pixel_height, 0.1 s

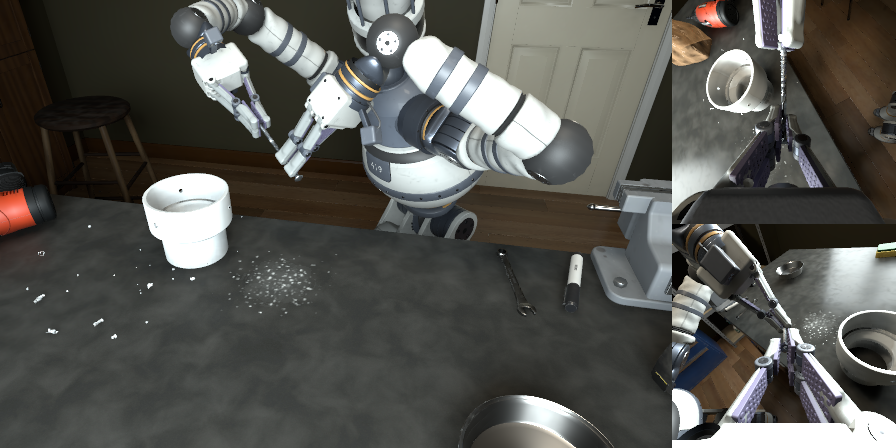R -129 279 750, 56 49 -66, -82 27 -50, 8. L -67 319 683, -62 78 8, 56 37 75, 5. Camera 460, 0 54 84, 100 0 0

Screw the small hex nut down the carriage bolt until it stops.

R256119181533530461512 L292159141500500500495
